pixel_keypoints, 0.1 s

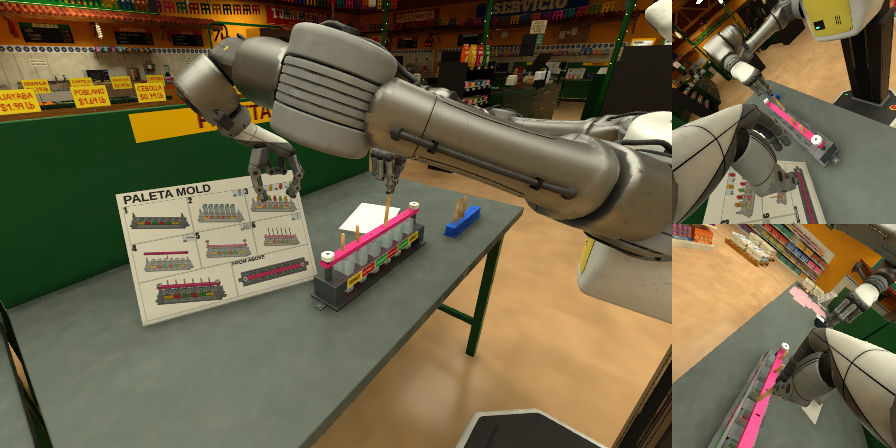R 134 -90 838, -3 92 38, -67 27 -69, 0, tips 17 40 134, 18 53 135, 7 49 68, -11 47 60. L -120 -65 683, 1 90 44, -85 23 -46, 41, tips 14 -22 134, 25 -79 136, 7 -80 135, -11 -43 71. Base. Camera 1328, -1 -90 -44

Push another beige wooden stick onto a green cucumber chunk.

R543377485541448486536451485t502513496i501493497m500500500r500500500 L436364500428456502454448498t500500500i500499500m500500500r500500500 B500500500
